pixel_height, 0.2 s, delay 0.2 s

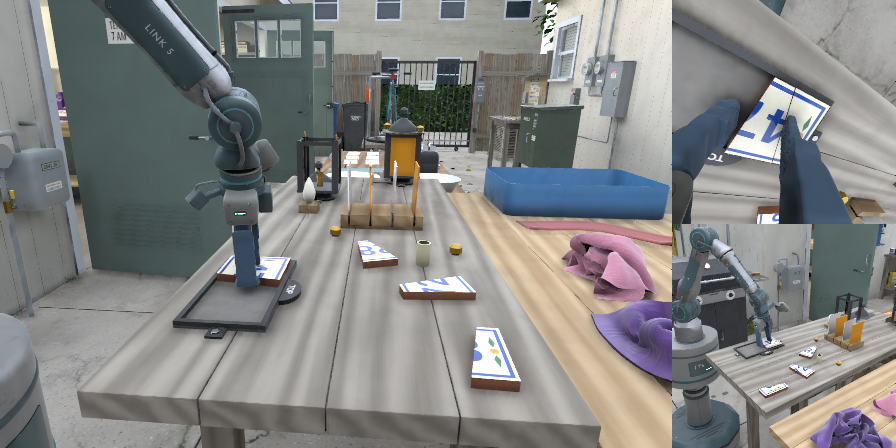R -146 281 709, -1 97 23, -11 -23 97, 55. Base. Camera 310, 0 29 96, 100 0 0

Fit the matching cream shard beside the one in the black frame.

R250252042500499499508
